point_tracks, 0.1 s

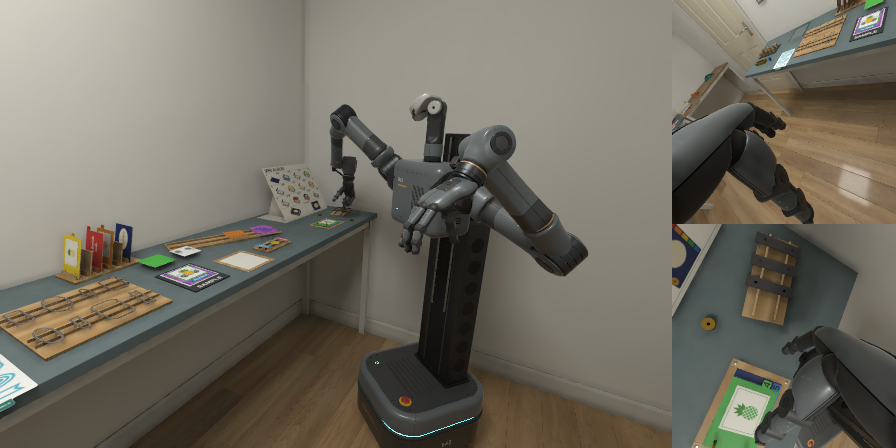R 20 -98 1747, -46 85 -25, 49 48 73, 68, tips 17 -10 123, 29 104 124, 6 44 81, -13 40 67. L 196 34 688, -3 96 27, 93 -7 35, 96, tips 17 13 122, 29 -106 123, 6 -107 125, -18 -107 121. Base. Camera 1257, 3 -96 -27
0: (349.2, 185.4, 1.777)
1: (334.8, 199.8, 1.715)
2: (342.9, 208.5, 1.779)
3: (0.017, -0.010, 0.123)
4: (0.029, 0.104, 0.124)
5: (0.006, 0.044, 0.081)
6: (-0.013, 0.040, 0.067)
10: (436.4, 181.8, 0.656)
11: (452.6, 237.3, 0.709)
12: (405.9, 242.2, 0.668)
13: (0.017, 0.013, 0.122)
14: (0.029, -0.106, 0.123)
15: (0.006, -0.107, 0.125)
16: (-0.018, -0.107, 0.121)
base: (0.000, 0.000, 0.000)

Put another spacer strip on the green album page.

0: (349.3, 185.4, 1.777)
1: (334.7, 199.7, 1.715)
2: (343.0, 208.6, 1.780)
3: (0.018, -0.013, 0.122)
4: (0.029, 0.106, 0.124)
5: (0.006, 0.044, 0.076)
6: (-0.013, 0.040, 0.066)
